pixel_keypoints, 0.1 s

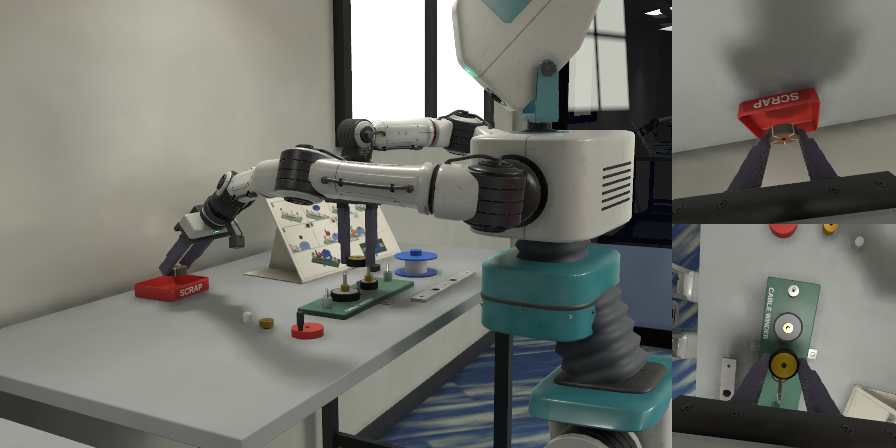R 46 73 1538, 2 99 15, -86 -6 51, 48. L -351 91 1616, -58 62 53, -58 13 -80, 48. Base. Camera 394, -2 -99 -15

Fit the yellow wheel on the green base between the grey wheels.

R520482503533570504509565501 L364511502327565503346557498 B500500500
